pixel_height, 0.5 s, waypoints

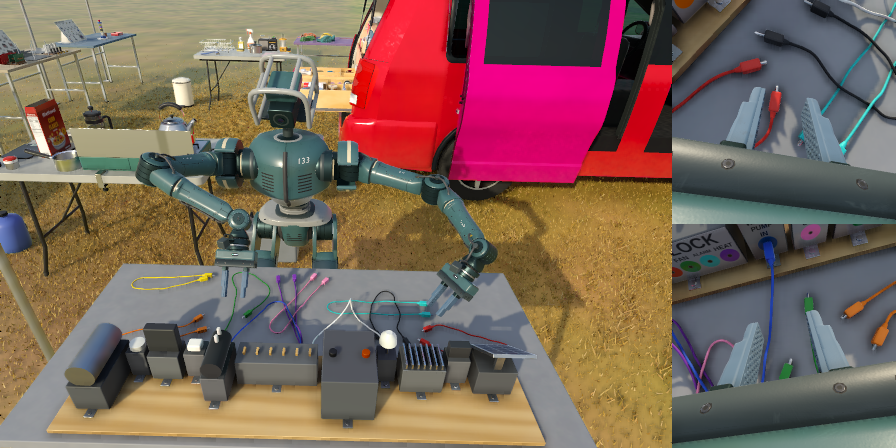R -272 771 876, -3 76 -65, -100 -1 4, 42. L 307 812 876, -58 77 -27, -43 -1 90, 36. Base. Camera 894, 1 52 85, 100 -2 0

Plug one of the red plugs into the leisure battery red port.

R233292123 L430325014499500500491 B500500500
